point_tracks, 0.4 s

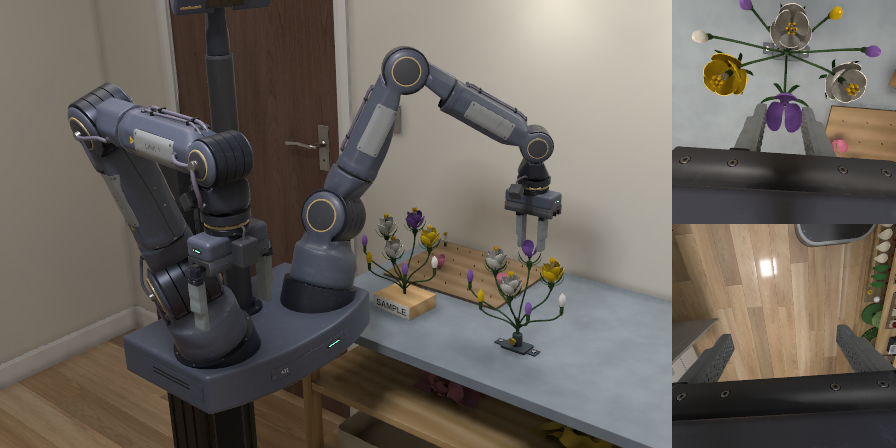R -147 120 1255, 4 93 36, 67 -30 68, 110. L 423 42 1881, 4 93 35, -75 -21 63, 36. Base. Camera 973, -4 -93 -36
0: (226.3, 228.6, 1.211)
1: (198.6, 322.5, 1.211)
2: (266.0, 290.1, 1.299)
10: (532.4, 189.7, 1.839)
11: (518.9, 239.4, 1.899)
12: (541.8, 245.0, 1.864)
base: (0.000, 0.000, 0.000)

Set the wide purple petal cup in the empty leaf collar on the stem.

0: (226.2, 228.6, 1.212)
1: (198.6, 322.4, 1.211)
2: (265.9, 290.0, 1.299)
10: (532.2, 194.3, 1.842)
11: (519.1, 243.8, 1.902)
12: (541.2, 249.4, 1.867)
